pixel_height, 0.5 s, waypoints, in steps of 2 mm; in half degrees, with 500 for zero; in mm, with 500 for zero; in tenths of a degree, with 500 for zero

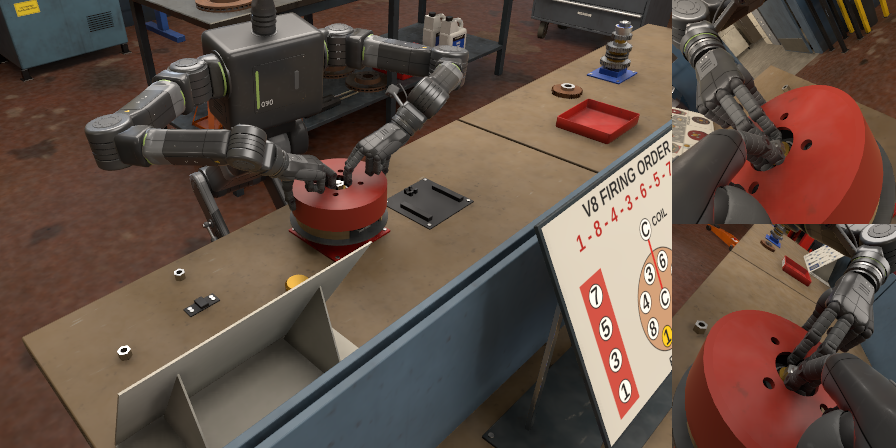R -74 694 1083, 13 98 16, 86 -19 47, 71, tips 14 3 125, 22 90 126, 7 88 126, -10 42 56, -22 42 51. L 51 693 1152, -19 98 -2, 85 18 49, 72, tips 15 -5 125, 24 -92 126, 6 -92 126, -10 -43 56, -22 -42 51. Base. Camera 1639, -1 58 81, 100 3 0

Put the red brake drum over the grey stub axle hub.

R312193472502500498485t503534496i500485499m499487498r500501499l500500500 L362178473499500501485t504466496i501511501m498512499r500500500l500500500 B500500500
